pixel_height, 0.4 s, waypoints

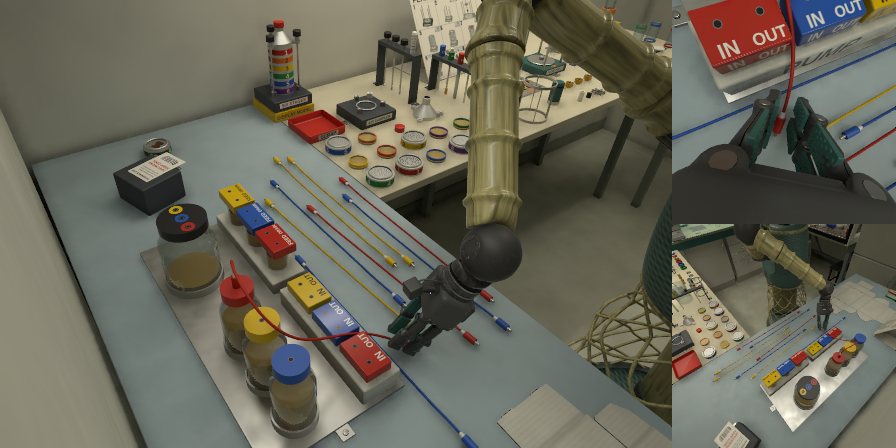R 127 698 558, -45 89 4, 7 -1 100, 20. Camera 737, 1 63 78, 100 -1 0

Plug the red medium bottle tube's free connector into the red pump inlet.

R403337034500500501480
